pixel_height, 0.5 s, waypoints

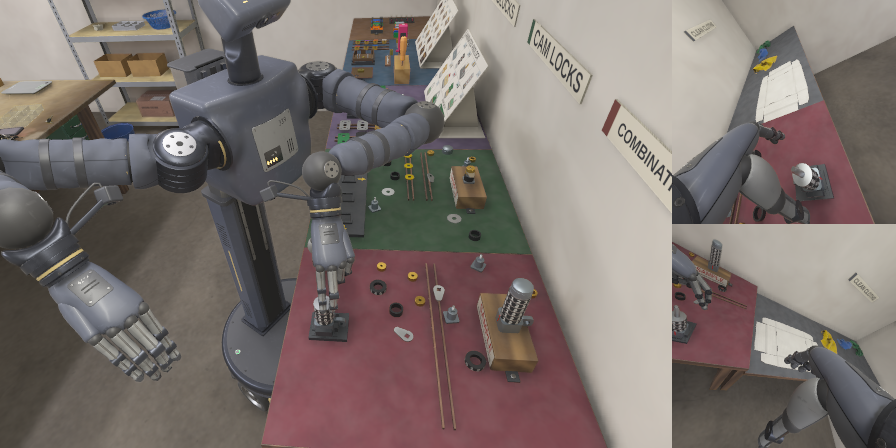R -300 480 314, 0 100 0, 85 0 -53, 96, tips 15 -12 123, 21 106 124, 4 106 125, -13 107 122, -28 104 102. L -58 602 507, -10 100 -2, -21 0 98, 96, tips 15 12 123, 24 -104 125, 6 -106 125, -10 -40 66, -22 -38 59. Camera 753, -3 66 75, 100 5 0

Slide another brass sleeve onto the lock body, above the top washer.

R143337273500500500500t500500500r500500500 L338260166500501499465t500474502i500515501m500521500r500500500l500500500
